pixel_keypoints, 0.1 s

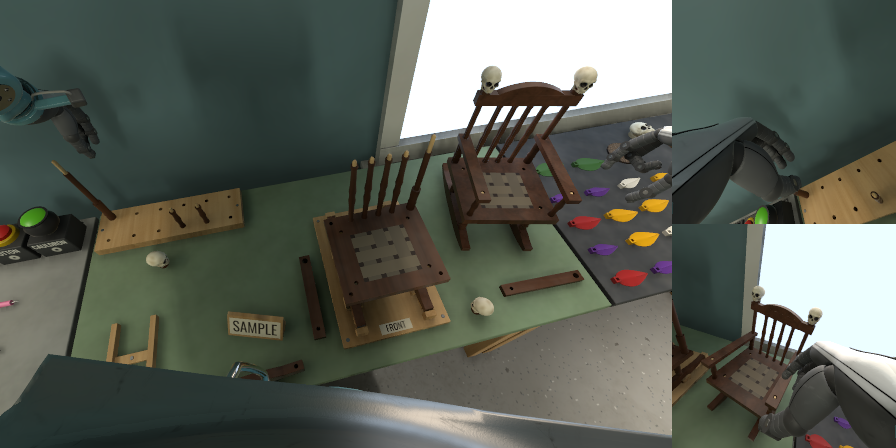R 497 -79 544, -42 53 74, -7 -83 55, 39, tips 15 9 124, 15 84 125, 6 44 75. L -466 -148 589, 0 55 83, 44 75 -50, 20, tips 15 -29 124, 24 -64 125, 6 -64 125. Base. Camera 1460, 0 -55 -84

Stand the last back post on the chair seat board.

R865353500794453497772411503t500500500i500499500m500500500 L174294515229391510229368514t500500500i500499500m500500500 B500500500
